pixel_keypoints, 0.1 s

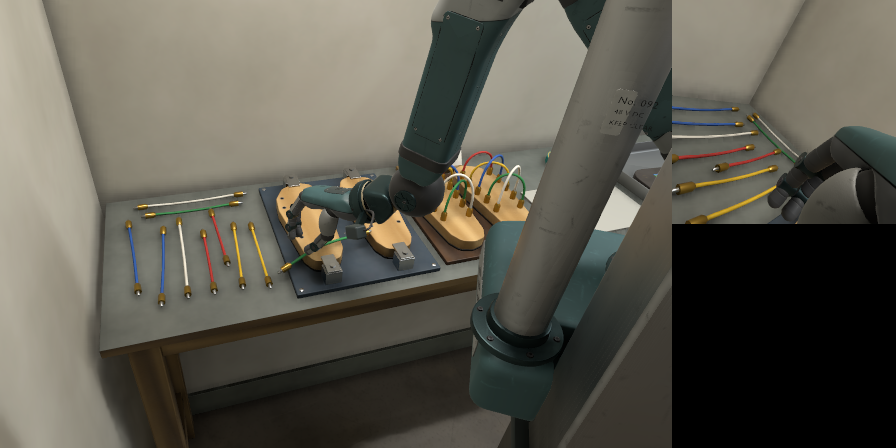R -56 26 842, -40 71 58, -65 -67 36, 22, tips 15 28 124, 21 65 125, 4 65 125. Base. Camera 612, 6 -79 -61

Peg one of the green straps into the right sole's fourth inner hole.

R504447511475539500460508505t500500500i500500500m500500500 B500500500
